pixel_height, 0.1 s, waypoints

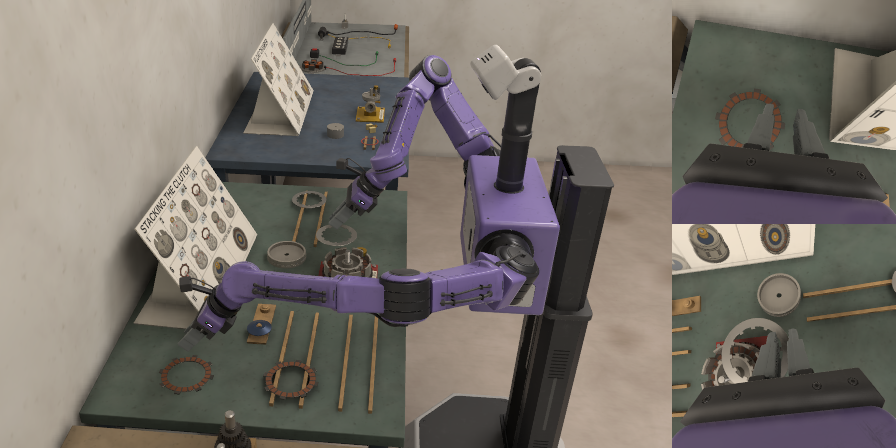R 7 948 1578, -61 79 4, 6 -1 100, 15. L -307 1006 1181, -61 79 10, 16 0 99, 30. Base. Camera 1065, 0 52 85, 100 -1 0

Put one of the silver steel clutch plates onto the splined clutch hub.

R346229124500502500485 L189337059500501500500 B501500500
